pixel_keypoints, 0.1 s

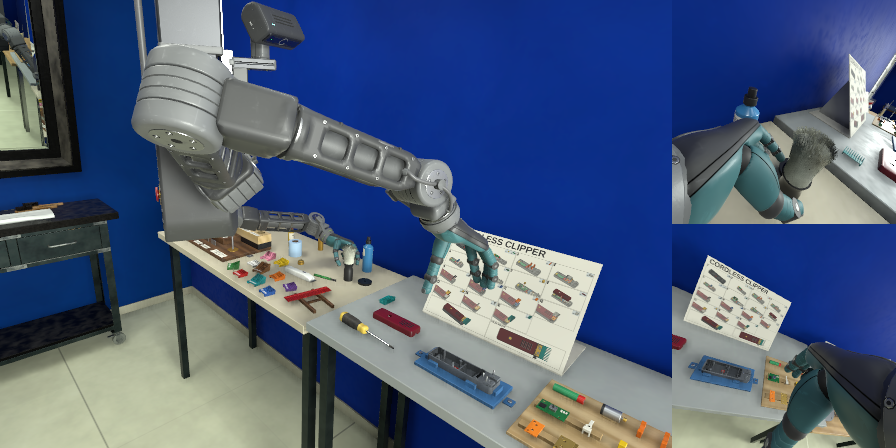R 215 107 747, -3 95 30, 92 -9 38, 96, tips 15 -12 123, 21 106 124, 4 106 125, -13 107 122. L 47 148 1579, 16 82 -55, -97 3 -23, 37, tips 15 -11 125, 15 -82 126, 6 -43 75, -10 -40 66. Base. Camera 1534, 3 -95 -30

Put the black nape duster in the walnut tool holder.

R625492500 L507522495503561494520560496t500500500m500500500r500500499 B500500500
